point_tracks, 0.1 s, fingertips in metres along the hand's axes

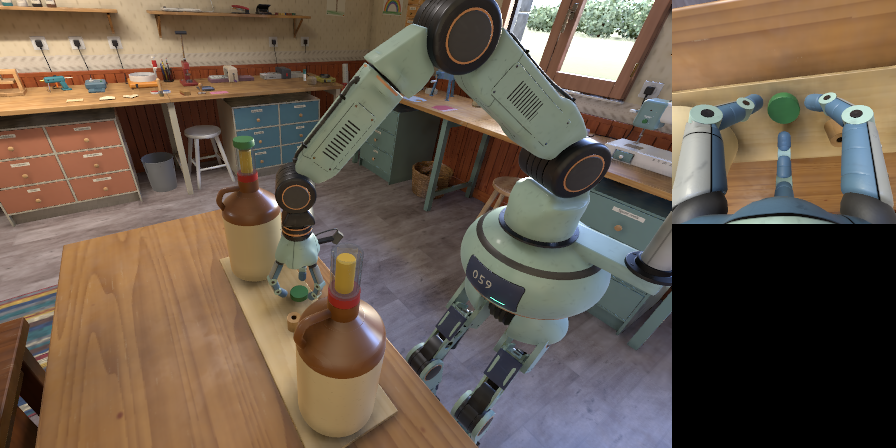R -83 141 736, -4 83 56, -11 56 -82, 55, tips 0 -35 146, 31 18 147, -31 18 147. Base. Camera 569, 4 -83 -55
0: (296.6, 243.6, 0.668)
1: (301.4, 274.4, 0.766)
2: (294.7, 298.3, 0.705)
3 thumb: (0.000, -0.035, 0.146)
4 index: (0.031, 0.018, 0.147)
5 middle: (-0.031, 0.018, 0.147)
base: (0.000, 0.000, 0.000)

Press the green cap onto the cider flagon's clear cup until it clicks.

0: (296.8, 247.5, 0.674)
1: (301.4, 277.6, 0.772)
2: (294.8, 301.5, 0.710)
